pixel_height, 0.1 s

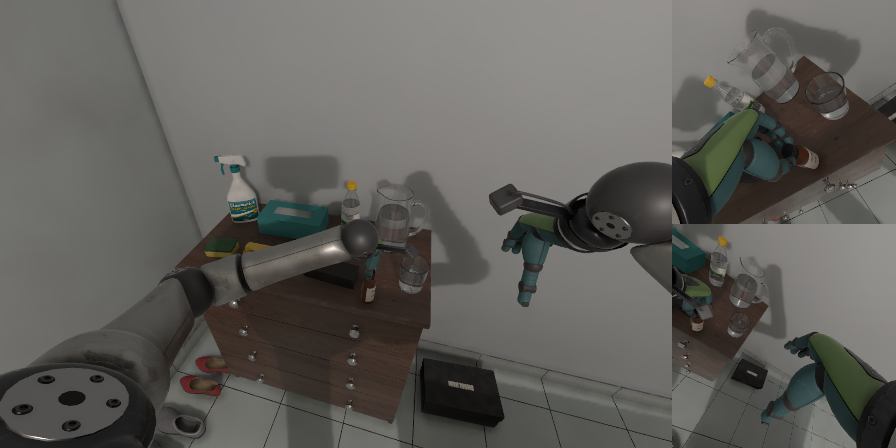R 291 336 322, 0 100 0, 29 0 96, 96, tips 15 -12 123, 21 106 124, 4 106 125, -13 107 122, -28 104 102. L 90 548 523, 0 100 1, -29 1 -96, 16, tips 15 -29 124, 24 -61 126, 6 -59 125, -10 -40 62, -21 -40 56. Camera 666, 0 60 80, 100 0 0

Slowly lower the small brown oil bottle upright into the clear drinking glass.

R516269330 L370266131500500500485t502488497i499507498m500505498r500500497l501500499
